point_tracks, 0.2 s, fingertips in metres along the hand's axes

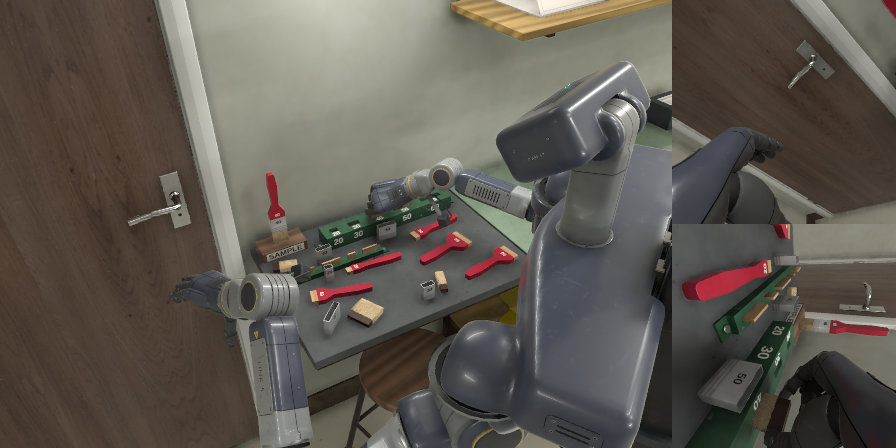R 107 -42 1525, -26 12 96, -90 31 -29, 21, tips 14 21 125, 15 69 126, 6 45 63, -10 42 56, -22 42 51. L -221 163 1024, -30 67 68, 65 66 -37, 96, tips 15 12 123, 21 -106 124, 4 -106 125, -13 -107 122, -28 -104 102. Base. Camera 959, -7 -80 -60
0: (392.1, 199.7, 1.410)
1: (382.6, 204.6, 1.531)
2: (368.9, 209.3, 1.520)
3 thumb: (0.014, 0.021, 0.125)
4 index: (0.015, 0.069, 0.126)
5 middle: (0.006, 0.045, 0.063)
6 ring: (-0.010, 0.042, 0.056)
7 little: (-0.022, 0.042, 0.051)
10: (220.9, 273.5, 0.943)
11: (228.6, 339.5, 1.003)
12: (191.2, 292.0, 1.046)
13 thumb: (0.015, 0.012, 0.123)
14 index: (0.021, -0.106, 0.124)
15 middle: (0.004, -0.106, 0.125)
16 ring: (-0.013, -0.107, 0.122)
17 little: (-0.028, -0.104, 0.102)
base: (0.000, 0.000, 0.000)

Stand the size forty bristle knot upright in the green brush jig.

0: (392.0, 199.2, 1.410)
1: (380.2, 205.0, 1.529)
2: (371.4, 208.1, 1.521)
3 thumb: (0.014, 0.023, 0.125)
4 index: (0.015, 0.067, 0.126)
5 middle: (0.006, 0.044, 0.063)
10: (220.8, 273.4, 0.943)
11: (228.6, 339.4, 1.003)
12: (191.2, 292.0, 1.046)
